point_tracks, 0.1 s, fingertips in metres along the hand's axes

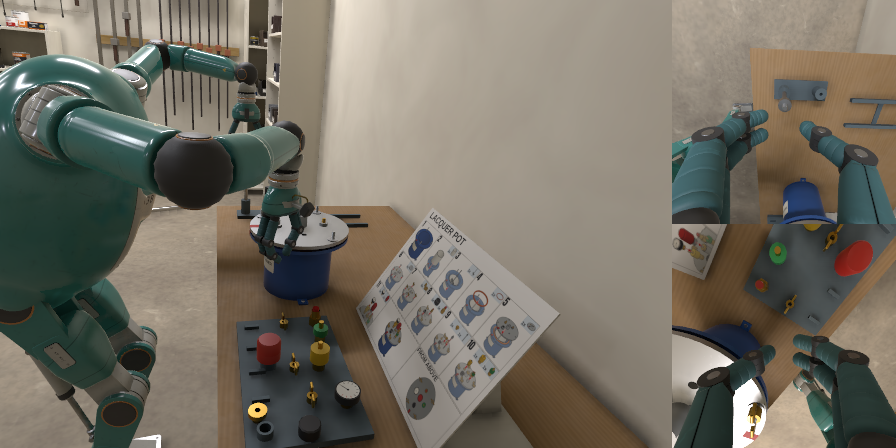R -116 59 884, -9 93 37, -64 23 -74, 18, tips 0 -18 144, 12 18 146, -12 17 146. L -304 -259 1429, -8 93 37, 97 -1 26, 34, tips 0 26 145, 12 -25 147, -12 -25 146. Base. Camera 561, 9 -93 -37
0: (281.8, 196.6, 0.840)
1: (286.0, 248.6, 0.898)
2: (272.6, 253.7, 0.870)
3 thumb: (0.000, -0.018, 0.144)
4 index: (0.012, 0.018, 0.146)
5 middle: (-0.012, 0.017, 0.146)
10: (245.2, 109.9, 1.385)
11: (253.1, 146.6, 1.436)
12: (236.7, 146.0, 1.422)
13 thumb: (0.000, 0.026, 0.145)
14 index: (0.012, -0.025, 0.147)
15 middle: (-0.012, -0.025, 0.146)
base: (0.000, 0.000, 0.000)

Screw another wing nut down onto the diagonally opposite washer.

0: (285.4, 219.1, 0.835)
1: (291.2, 271.3, 0.888)
2: (274.7, 274.1, 0.871)
3 thumb: (0.000, -0.019, 0.145)
4 index: (0.012, 0.018, 0.147)
5 middle: (-0.012, 0.018, 0.146)
10: (245.2, 110.0, 1.385)
11: (253.1, 146.6, 1.436)
12: (236.8, 146.1, 1.422)
13 thumb: (0.000, 0.026, 0.146)
14 index: (0.012, -0.025, 0.146)
